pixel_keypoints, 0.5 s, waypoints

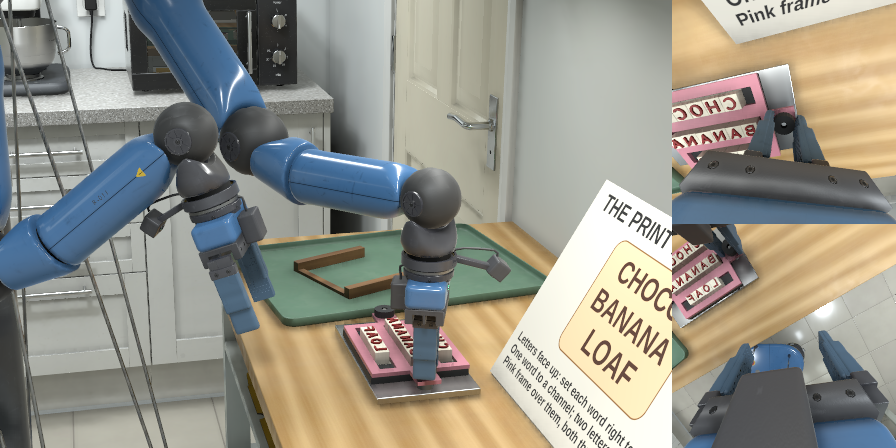R -100 99 1359, 34 91 25, -12 30 -95, 94. L 116 180 1448, 0 95 31, -17 30 -94, 29. Base. Camera 661, 0 -95 -31

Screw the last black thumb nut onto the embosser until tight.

R382485500 L591578500577720498599693502 B500500500
